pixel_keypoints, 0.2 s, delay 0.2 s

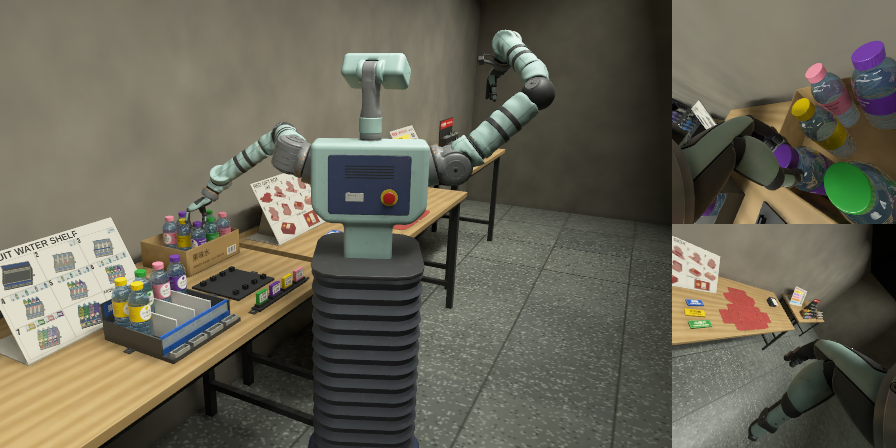R 532 -432 1872, 0 95 30, 7 -30 95, 81, tips 13 -10 103, 18 89 104, 3 90 105. L -511 8 2008, -1 95 30, 89 -13 43, 22, tips 13 -20 105, 17 -55 106, 3 -54 105. Base. Camera 759, 0 -95 -30

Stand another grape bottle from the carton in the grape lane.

Rt500500500 L359454499365500498357501501t500495498i500504499m500502499 B500500500
